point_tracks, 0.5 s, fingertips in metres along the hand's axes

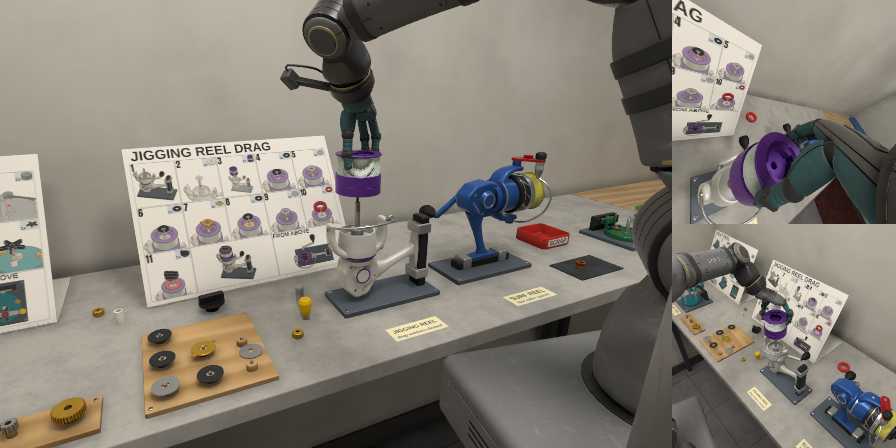R 38 -107 693, 0 95 32, 48 -29 83, 65, tips 13 1 105, 20 79 106, 5 77 105. Base. Camera 390, -1 -95 -33
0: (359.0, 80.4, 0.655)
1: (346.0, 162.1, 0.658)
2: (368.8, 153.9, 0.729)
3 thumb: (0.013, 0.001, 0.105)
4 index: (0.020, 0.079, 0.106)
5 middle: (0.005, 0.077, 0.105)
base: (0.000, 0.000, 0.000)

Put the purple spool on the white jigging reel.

0: (357.1, 96.4, 0.661)
1: (347.6, 176.4, 0.672)
2: (365.7, 168.0, 0.730)
3 thumb: (0.014, 0.019, 0.105)
4 index: (0.019, 0.068, 0.107)
5 middle: (0.005, 0.067, 0.104)
